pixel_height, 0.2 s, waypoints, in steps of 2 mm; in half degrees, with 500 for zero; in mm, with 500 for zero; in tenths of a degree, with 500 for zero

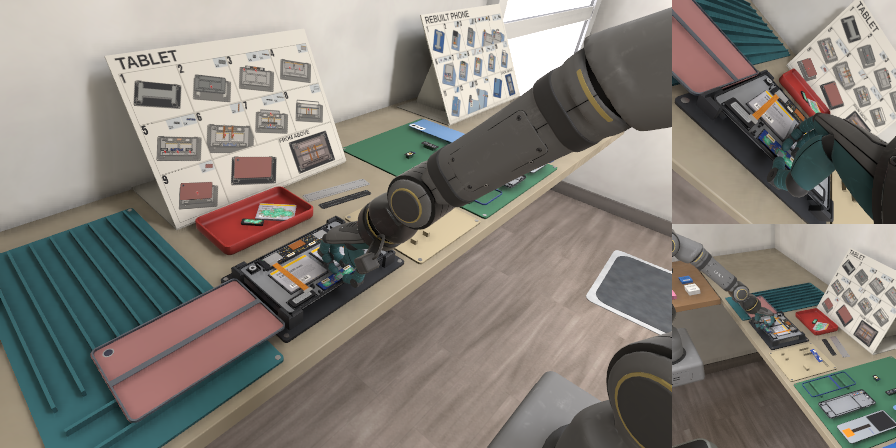R 25 431 483, 0 100 0, -69 0 72, 5, tips 15 27 90, 15 52 91, 5 36 62. Base. Camera 1303, 2 57 82, 100 -4 0

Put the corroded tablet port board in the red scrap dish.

R341277436500499500496t500505500i500496500m500499500 B500501500
